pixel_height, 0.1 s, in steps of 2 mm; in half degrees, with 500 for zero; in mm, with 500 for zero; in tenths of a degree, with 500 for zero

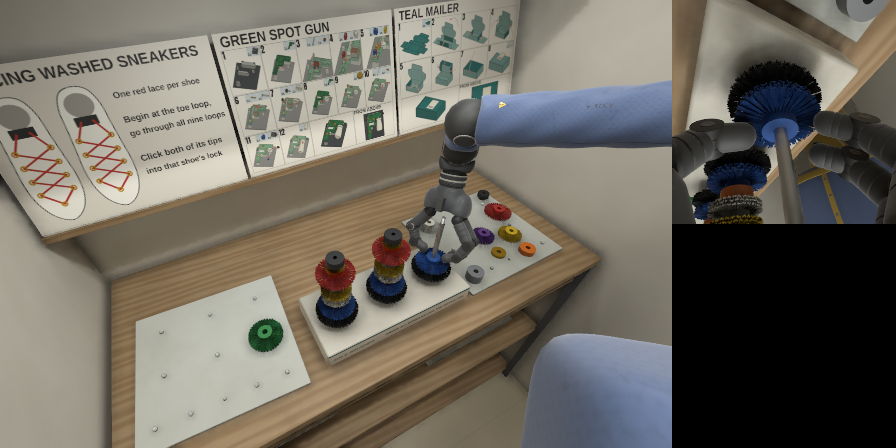R 232 623 548, -13 91 -40, 76 -17 -63, 45, tips 0 -35 158, 15 33 160, -15 33 160. Base. Camera 1542, -2 68 73, 100 2 0

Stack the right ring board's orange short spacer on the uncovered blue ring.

R445248462501499500501t500500500i500500500m500500500 B500500500
